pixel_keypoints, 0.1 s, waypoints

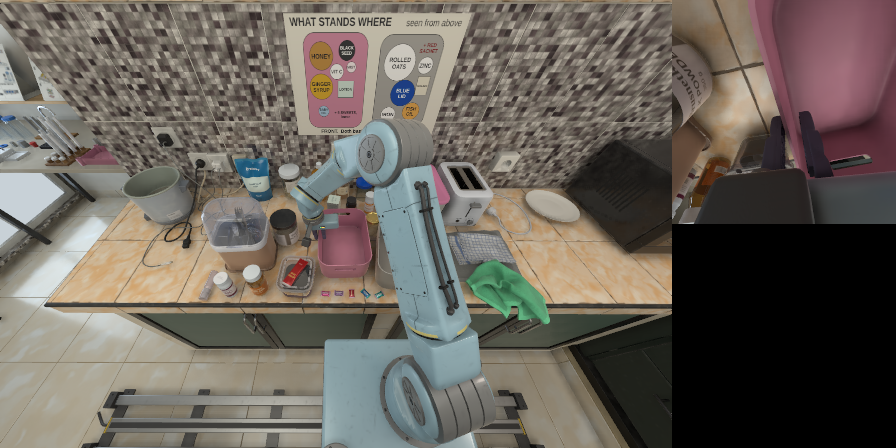R -64 42 784, 8 66 75, 100 -8 -4, 16. Base. Head 0 49. Camera 1557, 0 -66 -75

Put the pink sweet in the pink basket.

R472468452473507458484506458 B500500500 E498500
